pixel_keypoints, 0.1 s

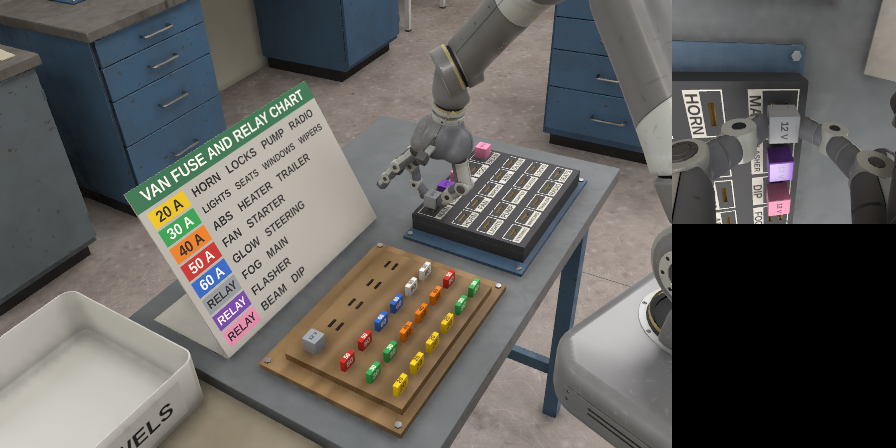R 193 -62 1329, -5 75 66, -82 -41 40, 20, tips 0 -23 175, 30 99 175, 0 20 177, -30 99 175. Camera 799, -9 -81 -58

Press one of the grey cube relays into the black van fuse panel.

R605386505601464507590456503t500534483i500500500m500451469r500501500
